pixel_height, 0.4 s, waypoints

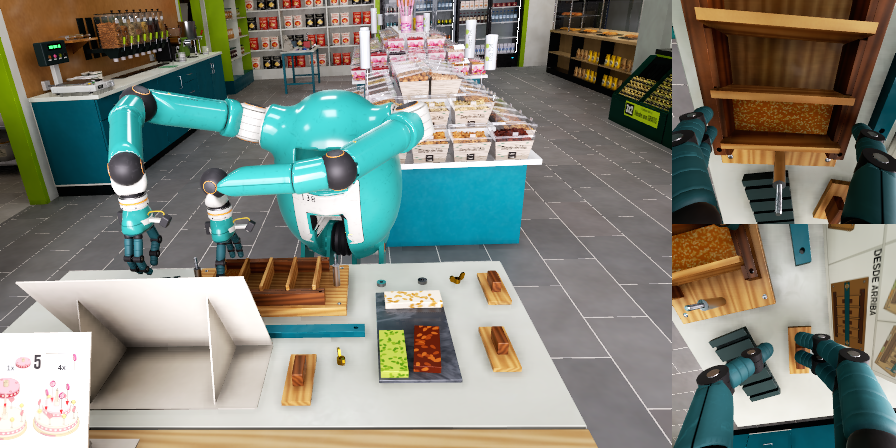R -468 534 1034, 0 100 1, -21 1 -98, 23, tips 0 -21 145, 12 20 147, -12 19 146. L -311 615 1144, 1 100 -1, -5 -1 -100, 126, tips 0 84 141, 12 -82 142, -12 -82 142. Base. Camera 696, -2 40 91, 100 5 0

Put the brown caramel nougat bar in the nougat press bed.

R148263163500500500499t500501500i500500500m500501500 L249265104501502500500t500505496i500494496m500494496 B500500500
